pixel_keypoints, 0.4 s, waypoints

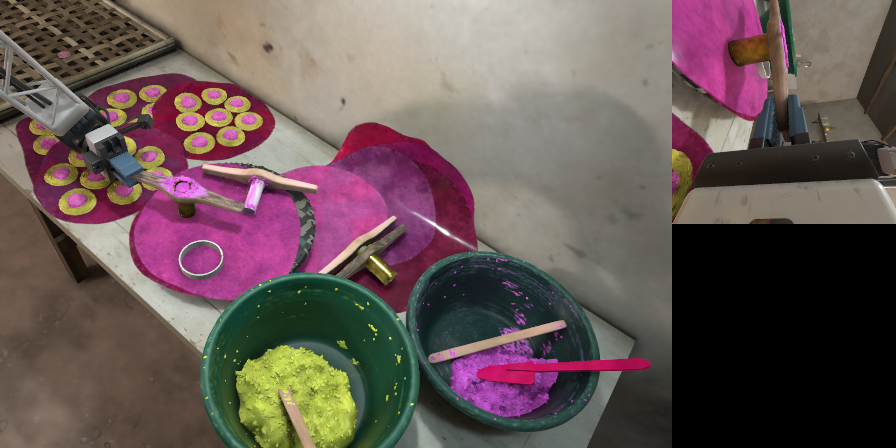R -395 -96 993, 73 58 -36, 12 -62 -77, 14. Camera 857, 10 -63 -77

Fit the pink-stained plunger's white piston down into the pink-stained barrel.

R263377500300441510294409490
